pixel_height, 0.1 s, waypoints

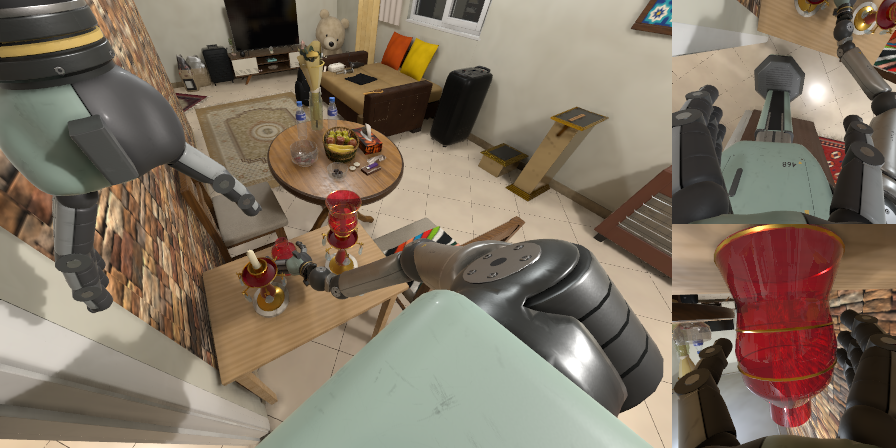R -197 785 558, -64 36 68, -73 0 -68, 115, tips 0 -67 145, 23 65 147, 0 65 146, -23 65 146. L -156 191 156, 0 100 0, 78 0 63, 126, tips 0 76 145, 23 -74 147, 0 -74 147, -23 -74 147. Base. Camera 862, 0 74 67, 100 0 0

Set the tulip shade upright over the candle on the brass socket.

R284253077500500500497t500502500i500499500m500498500r500498500 L179236671500500500500 B500500500
